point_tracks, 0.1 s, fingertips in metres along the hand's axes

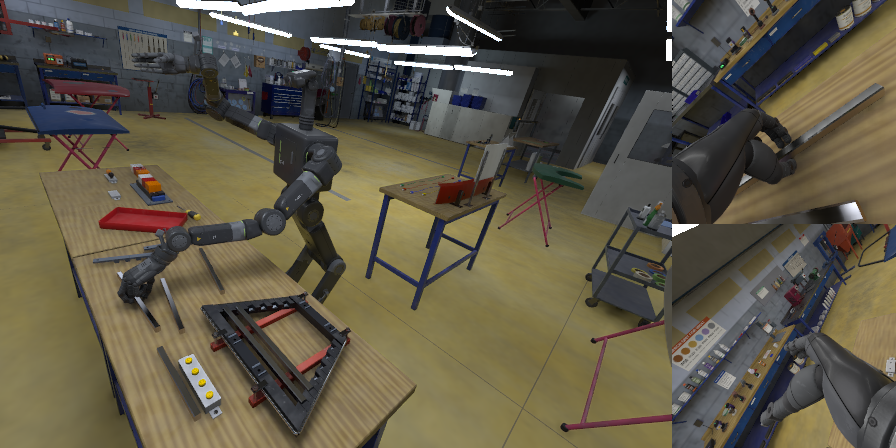R -699 -605 1148, -46 42 -78, -88 -31 36, 96, tips 15 -12 123, 21 106 124, 4 106 125, -13 107 122, -28 104 102. L -623 227 983, -24 91 34, 68 -10 73, 25, tips 15 -27 125, 23 -67 125, 6 -67 125, -10 -40 66, -21 -39 60. Base. Camera 1587, 15 -89 -43
0: (173.0, 57.8, 1.242)
1: (155.3, 60.1, 1.128)
2: (134.4, 56.3, 1.169)
3 thumb: (0.015, -0.012, 0.123)
4 index: (0.021, 0.106, 0.124)
5 middle: (0.004, 0.106, 0.125)
6 ring: (-0.013, 0.107, 0.122)
7 little: (-0.028, 0.104, 0.102)
10: (137.4, 262.3, 0.942)
11: (144.7, 293.5, 0.999)
12: (128.3, 297.3, 0.966)
13 thumb: (0.015, -0.027, 0.125)
14 index: (0.023, -0.067, 0.125)
15 middle: (0.006, -0.067, 0.125)
16 ring: (-0.010, -0.040, 0.066)
17 little: (-0.021, -0.039, 0.060)
base: (0.000, 0.000, 0.000)

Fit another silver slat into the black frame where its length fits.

0: (172.9, 57.9, 1.242)
1: (155.3, 60.1, 1.128)
2: (134.3, 56.3, 1.169)
10: (137.3, 262.3, 0.942)
11: (143.5, 293.7, 0.997)
12: (129.4, 297.0, 0.969)
13 thumb: (0.015, -0.031, 0.125)
14 index: (0.022, -0.065, 0.125)
15 middle: (0.005, -0.064, 0.125)
